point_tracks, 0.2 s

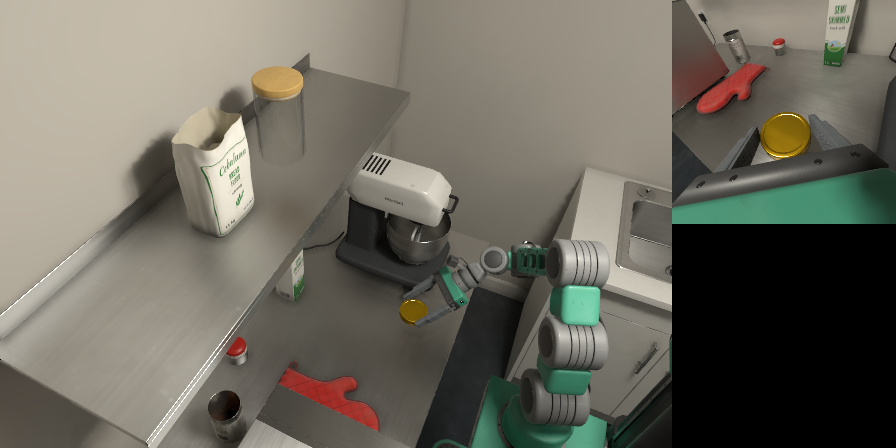R 222 242 1416, -79 55 27, -24 -68 69, 83. Camera 1265, 1 -72 -70
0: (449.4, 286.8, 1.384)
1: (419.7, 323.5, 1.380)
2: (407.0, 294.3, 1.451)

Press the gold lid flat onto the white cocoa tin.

0: (450.7, 282.5, 1.370)
1: (419.2, 316.2, 1.375)
2: (409.2, 293.4, 1.430)
